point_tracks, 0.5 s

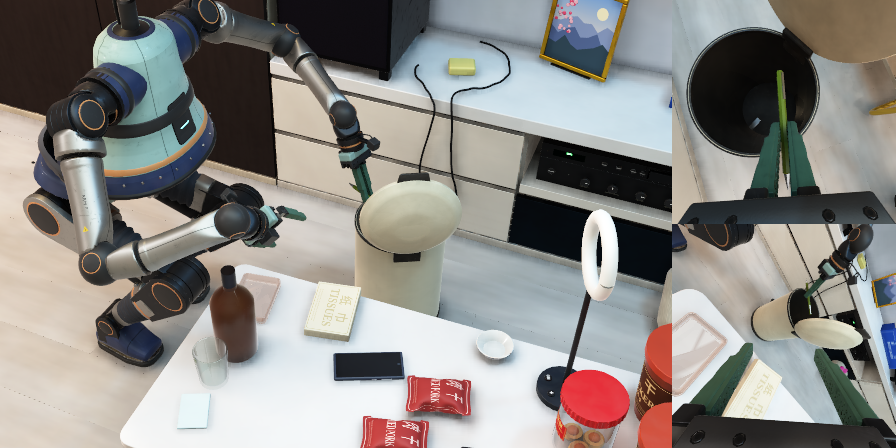R -109 13 1873, 39 8 92, 73 -63 -25, 80. L 82 -73 2259, 28 88 39, -62 48 -63, 9. Camera 1857, -1 -75 -66
0: (258.5, 224.4, 1.763)
1: (268.3, 243.5, 1.886)
2: (301.4, 214.2, 1.860)
10: (353.8, 153.1, 2.212)
11: (363.2, 197.5, 2.250)
12: (369.7, 192.5, 2.268)

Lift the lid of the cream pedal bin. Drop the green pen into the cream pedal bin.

0: (258.6, 224.4, 1.764)
1: (268.4, 243.5, 1.886)
2: (301.5, 214.3, 1.861)
10: (379.1, 174.5, 2.217)
11: (392.8, 215.3, 2.264)
12: (396.1, 210.9, 2.278)
